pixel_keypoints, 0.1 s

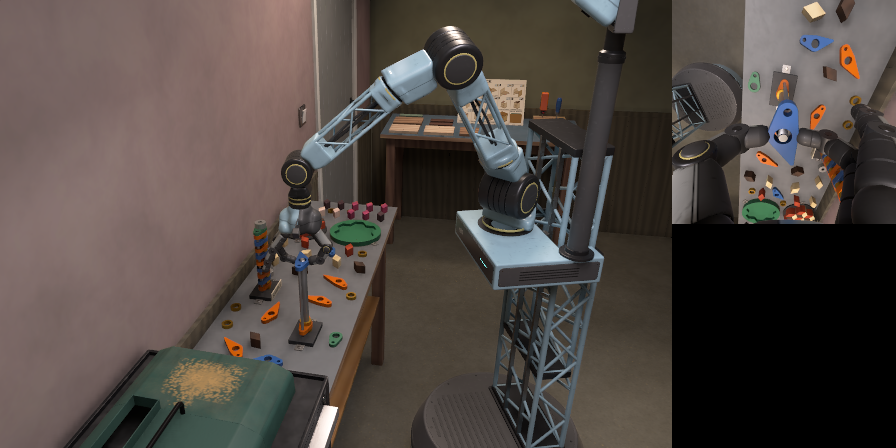R -94 108 1583, 1 90 43, -99 -5 11, 31, tips 0 -30 157, 30 96 176, 0 25 159, -30 95 176. Base. Camera 1017, -2 -90 -43

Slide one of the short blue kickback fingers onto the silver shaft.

R464505499472561503459560502t500516493i500500500m500474487r500500500 B500500500
